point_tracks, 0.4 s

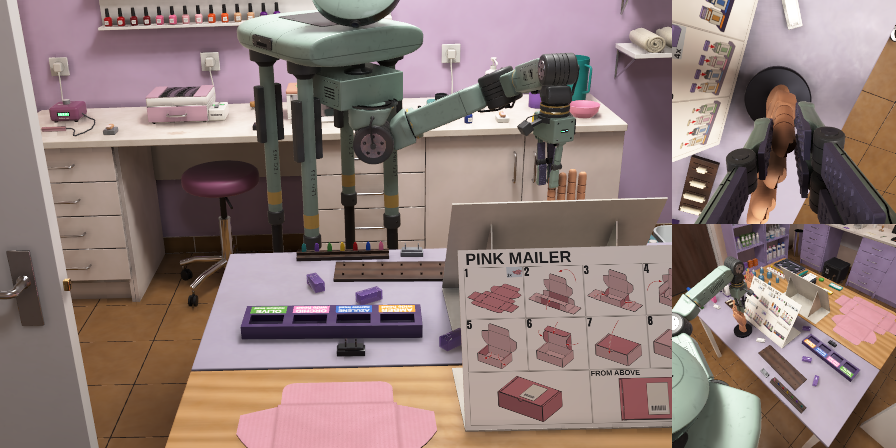R 482 -103 1786, 4 92 38, -32 -35 88, 17. Base. Camera 830, -4 -92 -38
0: (552.7, 125.5, 1.740)
1: (553.7, 179.7, 1.770)
2: (544.6, 174.9, 1.802)
base: (0.000, 0.000, 0.000)

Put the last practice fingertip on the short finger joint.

0: (552.6, 125.7, 1.741)
1: (555.0, 180.6, 1.765)
2: (543.4, 174.4, 1.807)
